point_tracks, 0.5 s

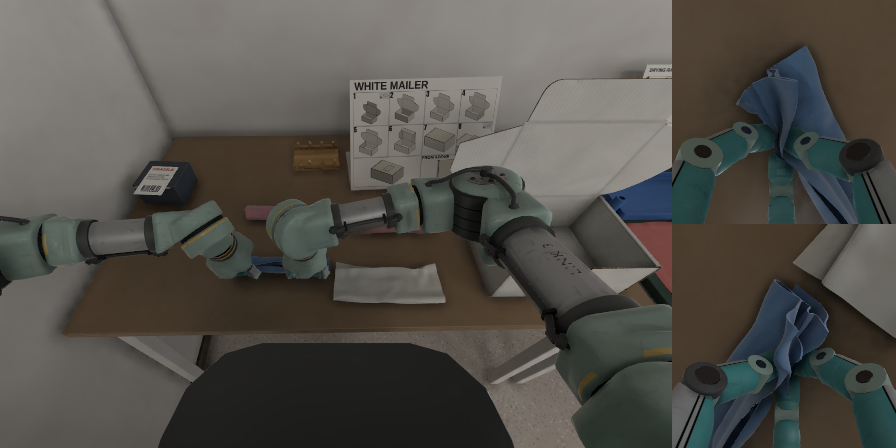R -61 101 680, 0 40 92, -1 92 -40, 7, tips 0 -8 146, 9 9 147, -10 9 147. L -211 101 680, 0 39 92, 1 -92 39, 6, tips 0 7 146, 11 -8 147, -10 -9 147. Base. Head 0 50. Camera 624, 0 -64 -77
0: (303.1, 250.7, 0.570)
1: (308.7, 261.2, 0.685)
2: (308.2, 272.4, 0.675)
3: (0.000, -0.008, 0.146)
4: (0.009, 0.009, 0.147)
5: (-0.010, 0.009, 0.147)
10: (226.3, 250.7, 0.569)
11: (244.6, 261.1, 0.685)
12: (243.1, 272.2, 0.675)
13: (0.000, 0.007, 0.146)
14: (0.011, -0.008, 0.147)
15: (-0.010, -0.009, 0.147)
base: (0.000, 0.000, 0.000)
head: (0.001, 0.872)

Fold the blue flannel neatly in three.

0: (302.5, 264.0, 0.567)
1: (308.3, 270.7, 0.683)
2: (307.9, 279.4, 0.676)
3: (0.000, -0.001, 0.142)
4: (0.011, 0.006, 0.146)
5: (-0.010, 0.006, 0.146)
10: (225.7, 263.8, 0.566)
11: (244.3, 270.3, 0.683)
12: (243.4, 278.9, 0.676)
13: (0.000, 0.001, 0.143)
14: (0.010, -0.006, 0.147)
15: (-0.010, -0.006, 0.146)
